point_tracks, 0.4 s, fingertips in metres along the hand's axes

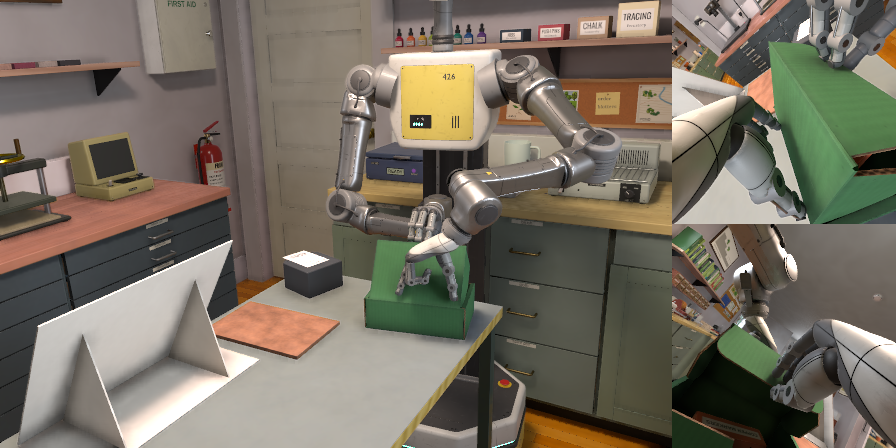R 210 56 1400, -27 79 -55, -25 -61 -75, 11, tips 16 34 135, 25 60 136, 6 62 135, -12 59 130. L 199 150 1292, 4 97 25, 95 4 -30, 73, tips 9 9 133, 17 -112 134, 7 -47 80, -11 -44 71. Base. Camera 637, -5 -95 -30
0: (432.0, 207.8, 1.467)
1: (423.9, 250.4, 1.412)
2: (422.2, 242.9, 1.388)
3 thumb: (0.016, 0.034, 0.135)
4 index: (0.025, 0.060, 0.136)
5 middle: (0.006, 0.062, 0.135)
6 ring: (-0.012, 0.059, 0.130)
10: (425.6, 238.8, 1.261)
11: (446.7, 292.9, 1.277)
12: (404.6, 289.5, 1.306)
13 thumb: (0.009, 0.009, 0.133)
14 index: (0.017, -0.112, 0.134)
15 middle: (0.007, -0.047, 0.080)
16 ring: (-0.011, -0.044, 0.071)
base: (0.000, 0.000, 0.000)

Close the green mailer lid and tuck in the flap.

0: (431.9, 208.1, 1.466)
1: (424.1, 252.3, 1.416)
2: (421.6, 241.7, 1.383)
3 thumb: (0.016, 0.031, 0.134)
4 index: (0.025, 0.074, 0.135)
5 middle: (0.006, 0.069, 0.135)
6 ring: (-0.012, 0.069, 0.131)
10: (420.3, 212.6, 1.278)
11: (441.8, 265.7, 1.297)
12: (400.1, 262.8, 1.326)
13 thumb: (0.009, 0.010, 0.133)
14 index: (0.016, -0.112, 0.134)
